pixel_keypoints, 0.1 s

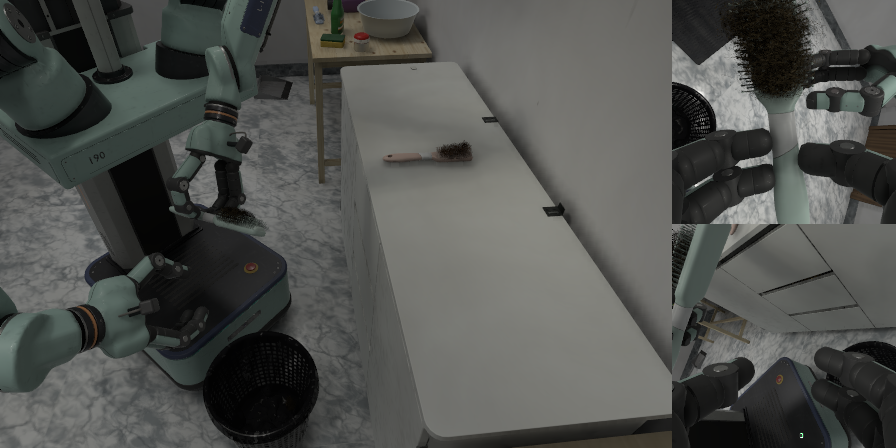R -254 120 758, 41 -8 91, 25 97 -3, 50, tips 0 -37 177, 15 35 178, -15 36 178. L -244 -9 819, -18 98 -1, -50 -10 -86, 16, tips 0 21 159, 15 -17 160, -15 -17 160. Camera 1394, 0 -73 -69

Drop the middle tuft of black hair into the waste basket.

R283588449345541455349601456t500500501i500500500m500500500 L378395500362490508370492493t500486492i500509496m500512494
